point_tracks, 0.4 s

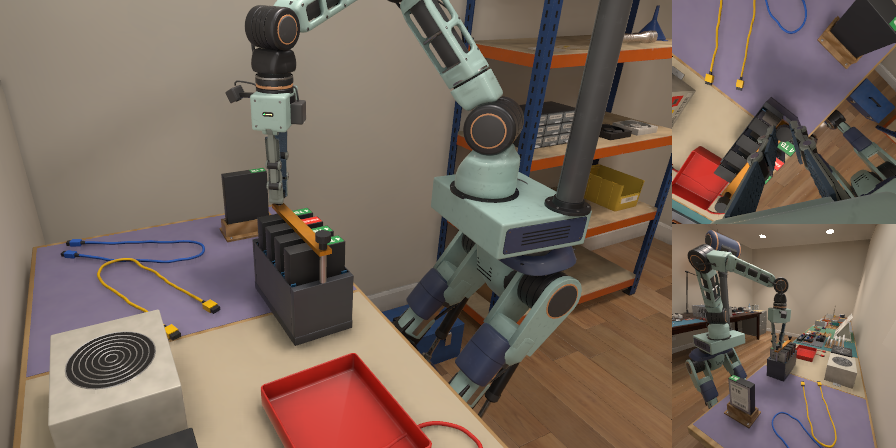R -107 -65 941, -2 89 45, 15 -45 88, 23. Base. Camera 569, 1 -90 -44
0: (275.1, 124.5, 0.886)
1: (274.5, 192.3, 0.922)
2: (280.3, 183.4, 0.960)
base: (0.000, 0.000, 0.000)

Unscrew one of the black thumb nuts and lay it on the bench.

0: (275.1, 124.9, 0.884)
1: (274.1, 193.9, 0.916)
2: (281.6, 182.7, 0.963)
